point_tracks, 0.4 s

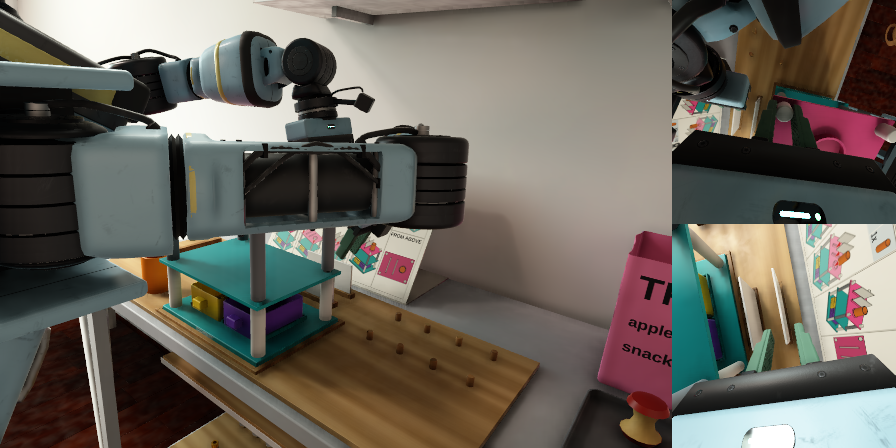R 25 50 893, -42 72 55, 63 -20 75, 30. L -10 -48 740, 15 98 13, -64 20 -75, 21. Base. Camera 417, 5 -96 -29
0: (375.6, 203.0, 0.827)
1: (339.5, 251.4, 0.875)
2: (355.0, 245.2, 0.912)
10: (317.5, 119.8, 0.724)
11: (320.8, 195.5, 0.725)
12: (337.0, 191.8, 0.755)
base: (0.000, 0.000, 0.000)

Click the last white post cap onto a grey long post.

0: (375.7, 203.0, 0.827)
1: (339.6, 251.4, 0.874)
2: (355.0, 245.2, 0.911)
10: (317.5, 122.0, 0.725)
11: (316.0, 198.8, 0.717)
12: (341.3, 192.8, 0.765)
